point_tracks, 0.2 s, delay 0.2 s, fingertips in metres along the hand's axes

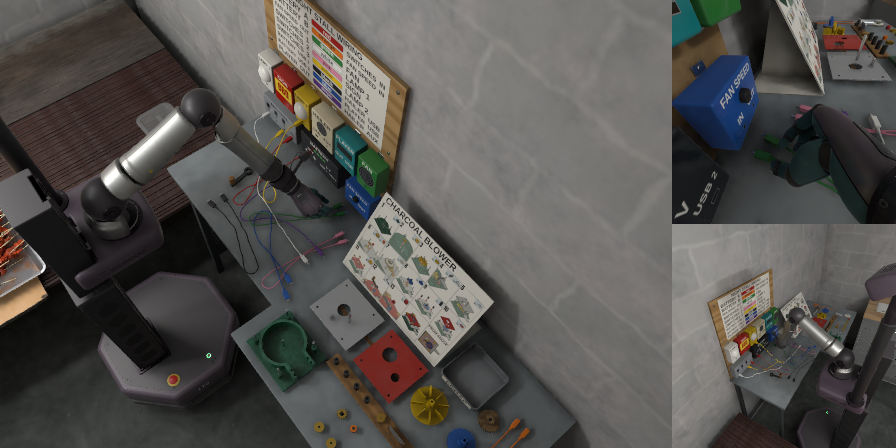R -25 -61 1875, 53 14 83, 47 77 -43, 9, tips 14 29 125, 15 63 125, 6 43 74, -10 40 66, -21 39 60. Base. Camera 1634, 1 -50 -87
0: (305.9, 197.6, 1.774)
1: (325.1, 200.9, 1.881)
2: (329.3, 207.6, 1.868)
3 thumb: (0.014, 0.029, 0.125)
4 index: (0.015, 0.063, 0.125)
5 middle: (0.006, 0.043, 0.074)
6 ring: (-0.010, 0.040, 0.066)
7 little: (-0.021, 0.039, 0.060)
base: (0.000, 0.000, 0.000)

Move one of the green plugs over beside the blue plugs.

0: (314.1, 198.4, 1.803)
1: (332.8, 201.5, 1.910)
2: (336.9, 208.3, 1.897)
3 thumb: (0.014, 0.029, 0.124)
4 index: (0.015, 0.064, 0.125)
